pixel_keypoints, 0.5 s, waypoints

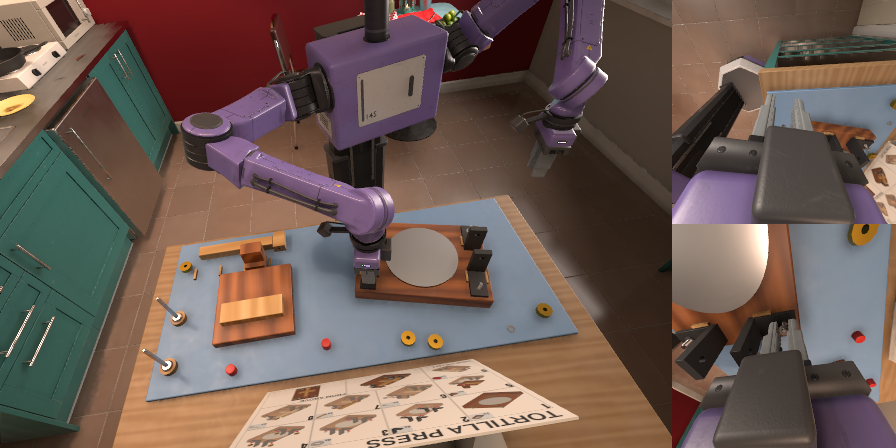R 73 111 726, 9 65 76, -13 76 -64, 14. L 489 -138 796, 9 65 75, -12 76 -64, 26. Base. Camera 709, -9 -65 -76

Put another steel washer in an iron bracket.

R531529514532572506531583518 L719350500 B500500500
